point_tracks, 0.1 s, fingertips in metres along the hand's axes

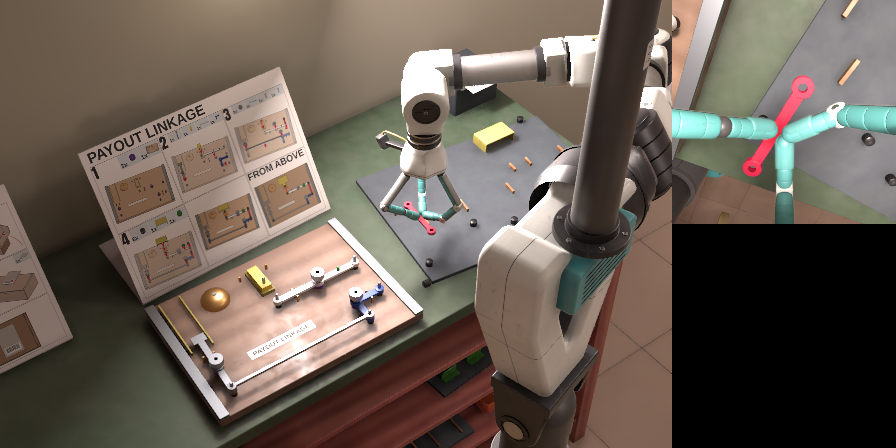R 160 2 1883, 4 72 70, 88 -36 32, 2, tips 0 -12 166, 4 3 166, -5 3 166. Base. Camera 1395, -4 -72 -70
0: (422.3, 175.4, 1.799)
1: (416.0, 226.2, 1.879)
2: (426.3, 221.8, 1.886)
3 thumb: (0.000, -0.012, 0.166)
4 index: (0.004, 0.003, 0.166)
5 middle: (-0.005, 0.003, 0.166)
base: (0.000, 0.000, 0.000)

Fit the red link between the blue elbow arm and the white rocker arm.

0: (387.5, 197.3, 1.767)
1: (382.6, 248.3, 1.846)
2: (393.4, 243.2, 1.855)
3 thumb: (0.000, 0.001, 0.158)
4 index: (-0.011, -0.006, 0.156)
5 middle: (0.010, -0.006, 0.156)
